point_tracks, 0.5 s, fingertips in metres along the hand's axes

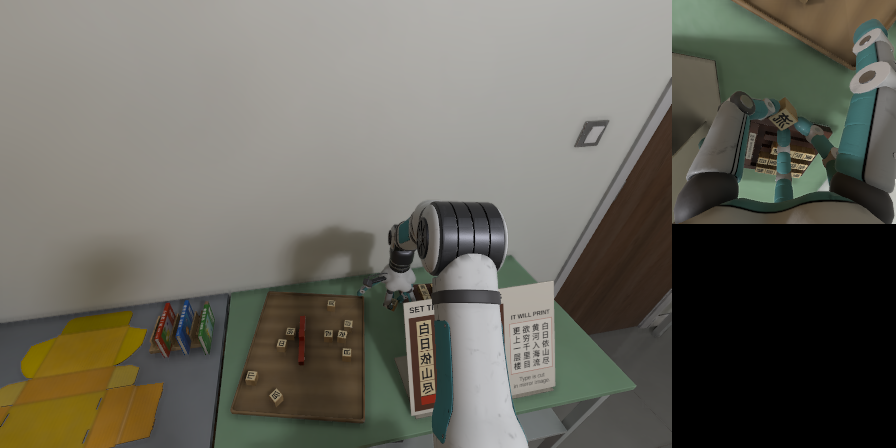R 179 241 984, -1 81 59, 54 -49 68, 28, tips 0 -22 146, 101 -33 138, 13 18 146, -13 18 146, -103 -33 138. Base. Camera 876, 0 -81 -58
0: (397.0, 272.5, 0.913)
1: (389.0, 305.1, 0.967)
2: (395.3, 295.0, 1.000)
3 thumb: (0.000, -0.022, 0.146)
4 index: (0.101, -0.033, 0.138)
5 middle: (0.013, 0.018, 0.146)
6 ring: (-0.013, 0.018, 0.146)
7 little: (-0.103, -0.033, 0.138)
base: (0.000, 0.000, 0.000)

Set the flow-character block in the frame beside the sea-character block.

0: (432.2, 272.2, 0.920)
1: (420.6, 300.8, 0.986)
2: (429.9, 298.4, 0.994)
3 thumb: (0.000, -0.020, 0.145)
5 middle: (0.012, 0.017, 0.146)
6 ring: (-0.012, 0.015, 0.145)
7 little: (-0.107, -0.034, 0.135)
